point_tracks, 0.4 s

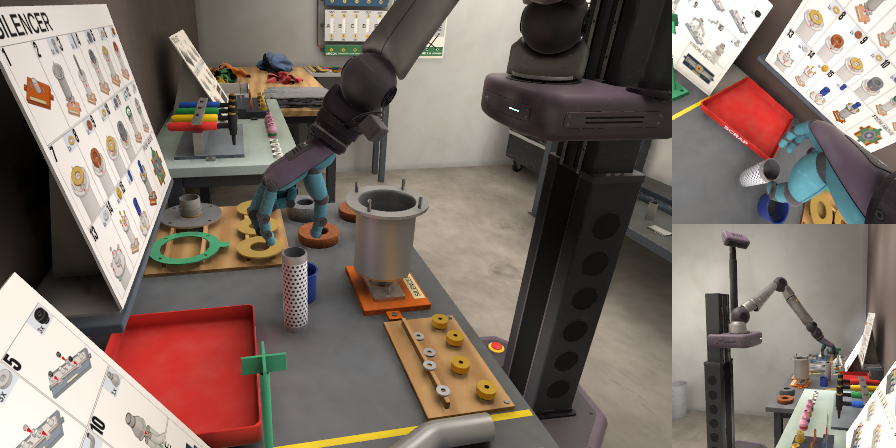R -63 12 690, -2 90 43, -96 11 -26, 53, tips 15 13 125, 24 81 126, 6 81 125, -10 40 66, -21 39 60. Base. Camera 469, 2 -91 -42
0: (289.8, 151.5, 0.639)
1: (316.0, 228.2, 0.699)
2: (266.9, 233.7, 0.680)
3: (0.015, 0.013, 0.125)
4: (0.024, 0.081, 0.126)
5: (0.006, 0.081, 0.125)
6: (-0.010, 0.040, 0.066)
7: (-0.021, 0.039, 0.060)
base: (0.000, 0.000, 0.000)

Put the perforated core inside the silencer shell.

0: (290.1, 156.5, 0.643)
1: (316.2, 232.3, 0.704)
2: (266.9, 237.8, 0.685)
3: (0.015, 0.012, 0.125)
